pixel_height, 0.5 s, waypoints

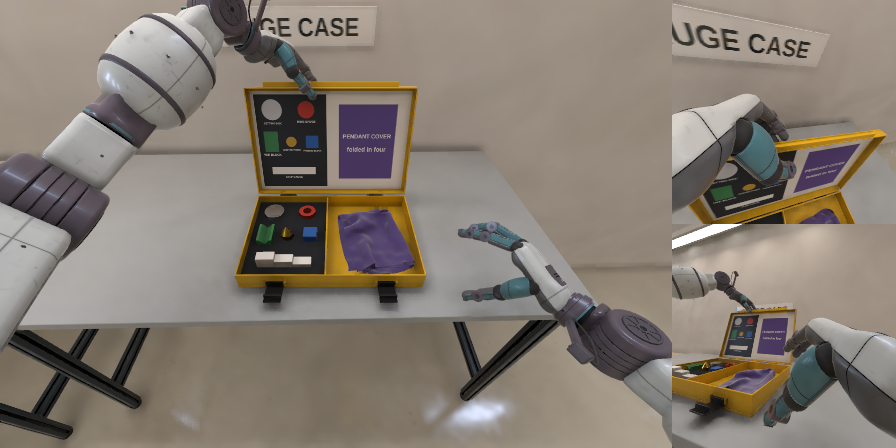R 283 486 372, -68 55 49, -1 -66 75, 111, tips 21 -8 153, 30 123 155, 5 123 154. L -63 267 755, 65 75 -11, 0 -15 -99, 42, tips 21 -27 153, 30 -89 155, 6 -89 155. Base. Head 0 45. Camera 593, 0 70 71, 100 0 0

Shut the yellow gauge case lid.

R469263107500500500499t500500500m500500500 L307096340523499501499t500500500i500501500m500501500 B500500500 E500498
